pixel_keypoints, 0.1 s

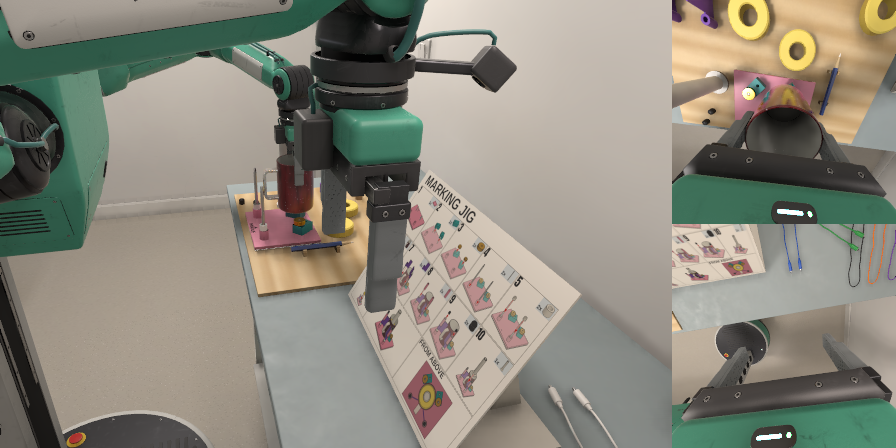R 15 23 393, -2 90 44, 27 43 -86, 110. L -96 -121 1159, -2 89 45, 24 44 -86, 87. Base. Camera 579, 2 -90 -44

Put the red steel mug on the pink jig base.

R524317499495490499546609499 L448344512453429515446408507 B500500500
